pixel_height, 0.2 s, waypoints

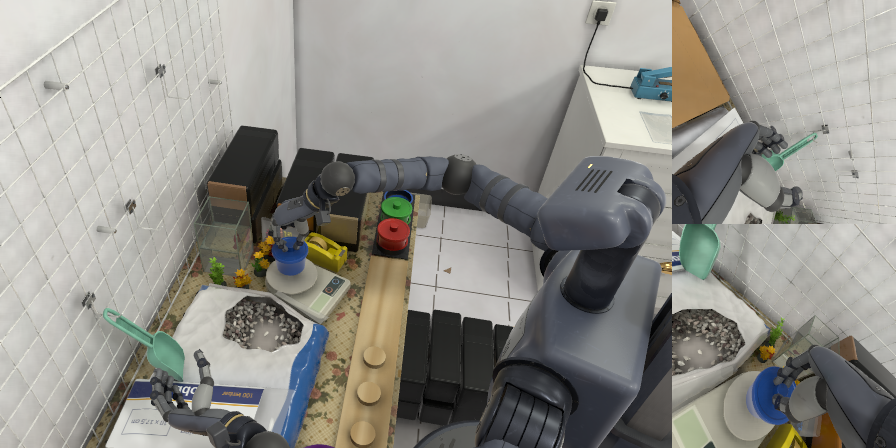R -83 901 916, 0 100 0, -100 0 10, 12, tips 15 33 124, 24 57 125, 6 63 126, -10 43 56, -22 42 51. L -242 806 518, -33 -16 93, 87 -43 24, 60, tips 15 -9 124, 21 -84 125, 4 -84 125, -12 -84 121, -27 -87 109. Base. Camera 1044, 2 67 74, 100 -3 0

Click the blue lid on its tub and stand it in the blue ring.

R290243145500500500488t501514496i498495498m500491496r500500500l500500500 L179367239500500500501t500500500i500500500m500500500r500501500 B500500500
